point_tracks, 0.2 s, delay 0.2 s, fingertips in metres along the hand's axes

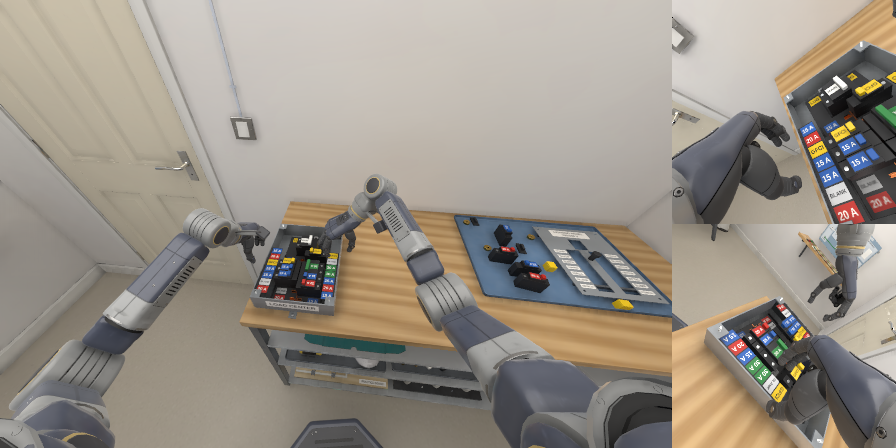R 8 83 704, 0 73 68, -98 12 -13, 53, tips 15 13 124, 24 81 126, 6 81 126, -10 41 66, -22 39 60. L -247 82 693, 0 73 69, -5 68 -73, 53, tips 15 -13 125, 24 -80 126, 6 -81 126, -10 -41 66, -21 -39 59. Base. Head -3 43. Camera 672, 1 -73 -68
0: (337.8, 221.3, 0.622)
1: (348.9, 247.8, 0.709)
2: (325.9, 251.0, 0.700)
3 thumb: (0.015, 0.013, 0.124)
4 index: (0.024, 0.081, 0.126)
5 middle: (0.006, 0.081, 0.126)
6 ring: (-0.010, 0.041, 0.066)
7 little: (-0.022, 0.039, 0.060)
10: (244.3, 221.1, 0.611)
11: (251.5, 258.9, 0.667)
12: (258.7, 240.8, 0.720)
13 thumb: (0.015, -0.013, 0.125)
14 index: (0.024, -0.080, 0.126)
15 middle: (0.006, -0.081, 0.126)
16 ring: (-0.010, -0.041, 0.066)
17 little: (-0.021, -0.039, 0.059)
base: (0.000, 0.000, 0.000)
head: (-0.051, 0.749)

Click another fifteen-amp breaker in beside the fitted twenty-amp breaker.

0: (340.0, 221.2, 0.624)
1: (350.6, 247.7, 0.711)
2: (327.7, 250.8, 0.701)
3 thumb: (0.014, 0.012, 0.124)
7 little: (-0.021, 0.039, 0.059)
10: (246.7, 220.6, 0.612)
11: (253.4, 258.4, 0.668)
12: (260.5, 240.4, 0.720)
16 ring: (-0.010, -0.041, 0.065)
17 little: (-0.021, -0.040, 0.059)
base: (0.016, -0.072, -0.103)
